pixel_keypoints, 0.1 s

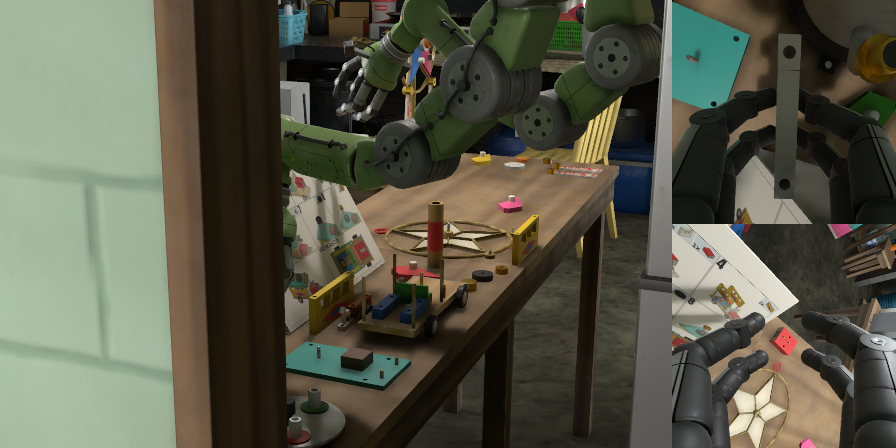R 24 -232 2110, -53 56 64, -15 -80 58, 29, tips 18 -23 147, 18 22 146, -18 23 147, -18 -23 146. L -123 117 1766, -11 99 -10, -99 -11 8, 7, tips 18 12 146, 18 -11 146, -18 -12 146, -18 11 146. Base. Camera 677, -1 -96 -27

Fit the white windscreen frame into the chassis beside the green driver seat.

R546258500513333500509305500i500500500m500499500r500500500 L434494498418603498430605499t500477488i500534479m500533480r500467480 B500500500
